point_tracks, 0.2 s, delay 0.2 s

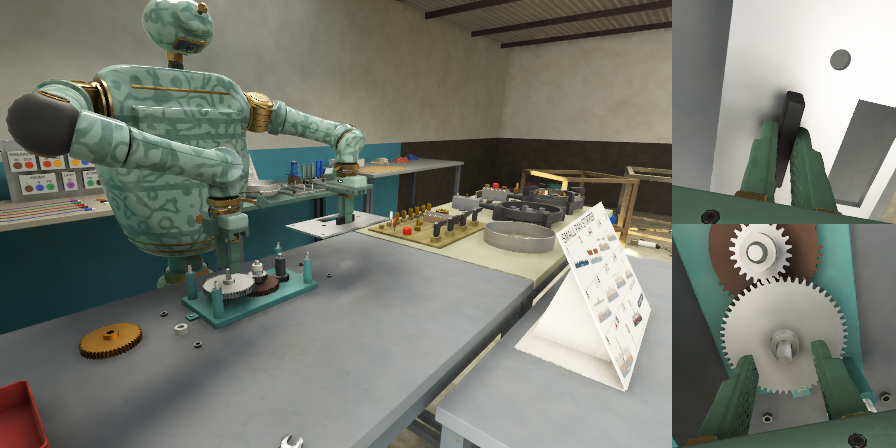R -238 90 815, -2 97 26, 72 19 -67, 42. L 27 -16 1035, -1 97 26, -72 -18 67, 11. Base. Camera 399, 1 -96 -26
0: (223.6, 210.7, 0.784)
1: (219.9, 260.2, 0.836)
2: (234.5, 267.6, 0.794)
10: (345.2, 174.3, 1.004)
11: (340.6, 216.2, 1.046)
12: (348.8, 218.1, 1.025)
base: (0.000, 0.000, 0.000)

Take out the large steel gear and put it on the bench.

0: (223.8, 223.6, 0.791)
1: (220.3, 271.9, 0.843)
2: (234.9, 279.7, 0.801)
10: (345.2, 173.6, 1.003)
11: (341.8, 215.9, 1.042)
12: (347.2, 217.1, 1.028)
